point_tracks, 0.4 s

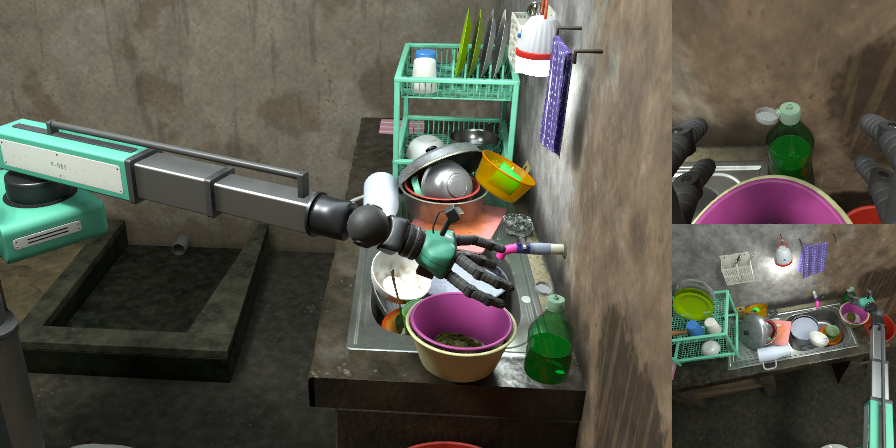R 286 89 1350, 93 35 8, -9 44 -89, 117, tips 18 -67 147, 18 66 146, -18 66 146, -18 -66 146. Camera 883, -1 -90 -44
0: (434.1, 249.9, 1.340)
1: (493.2, 254.7, 1.411)
2: (501.0, 293.7, 1.289)
3: (0.018, -0.067, 0.147)
4: (0.018, 0.066, 0.146)
5: (-0.018, 0.066, 0.146)
6: (-0.018, -0.066, 0.146)

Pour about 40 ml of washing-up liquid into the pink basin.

0: (432.6, 272.9, 1.361)
1: (491.2, 275.9, 1.431)
2: (498.7, 316.5, 1.309)
3: (0.018, -0.067, 0.146)
4: (0.018, 0.067, 0.146)
5: (-0.018, 0.067, 0.146)
6: (-0.018, -0.067, 0.146)
